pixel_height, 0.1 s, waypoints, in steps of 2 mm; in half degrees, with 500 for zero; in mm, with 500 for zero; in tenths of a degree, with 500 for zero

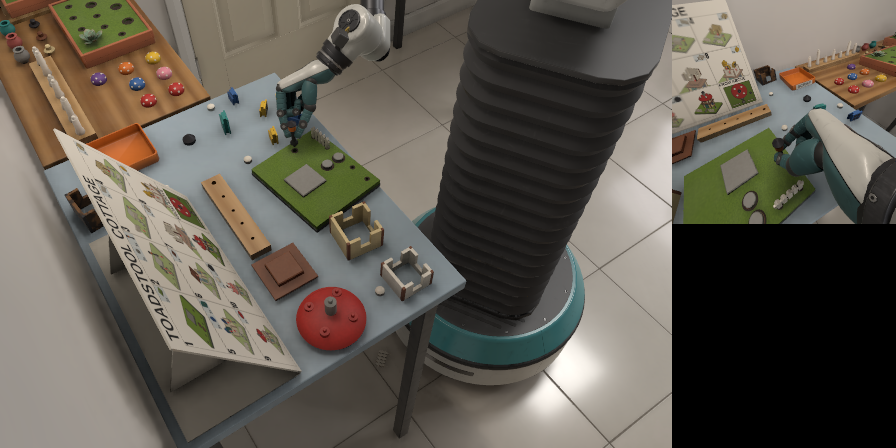R -97 818 833, -10 74 -66, -99 1 15, 0, tips 15 38 124, 16 57 126, 7 44 66, -10 42 59, -21 41 53. Base. Camera 1684, -2 80 60, 100 2 0

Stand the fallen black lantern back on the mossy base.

R293137425501501500500t501507498i501492497m500500499r500500500l500500499 B500500500
